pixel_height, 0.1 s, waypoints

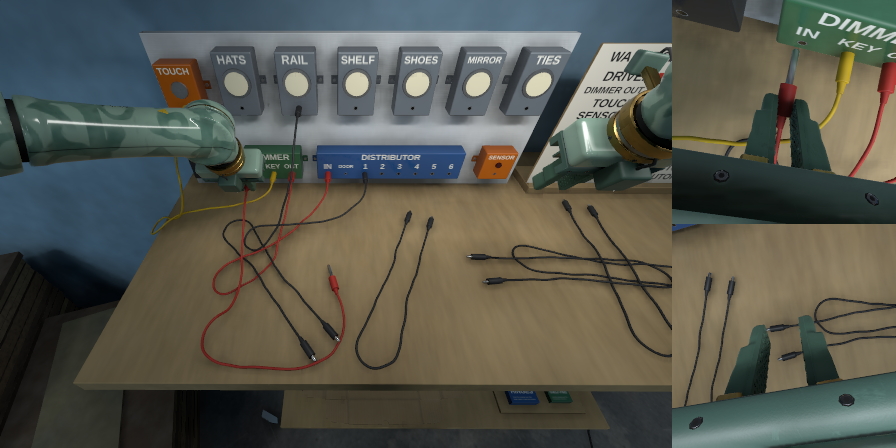R 313 263 350, -1 86 51, 100 1 0, 26. L -191 397 514, -1 86 52, 100 1 0, 13. Base. Head 0 45. Camera 469, 0 71 71, 100 0 0

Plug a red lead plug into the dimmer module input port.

R553180206500499500500 L250186063499500501487 B500500500
